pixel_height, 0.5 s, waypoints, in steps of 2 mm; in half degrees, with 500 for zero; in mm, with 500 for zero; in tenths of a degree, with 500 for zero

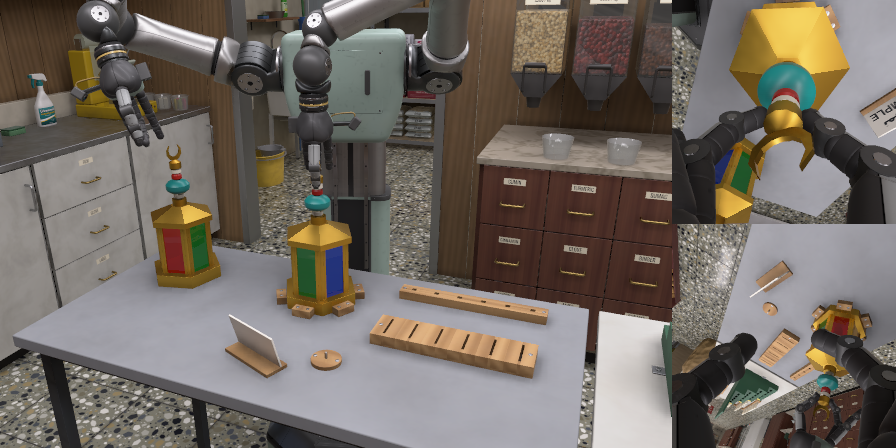R -383 247 1138, 32 90 -30, -13 35 93, 40, tips 0 -30 145, 23 102 129, 0 28 147, -23 103 129. L -48 361 1220, 0 100 5, -3 5 -100, 19, tips 0 19 144, 23 -86 142, 0 -18 146, -23 -85 142. Base. Camera 1489, -1 36 93, 100 2 0

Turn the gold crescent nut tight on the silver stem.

R140135621500500500499t500500500i500500500m500500500r500500501 L316176564500593500485t500479491i500501501m500531484r500496497 B500500500
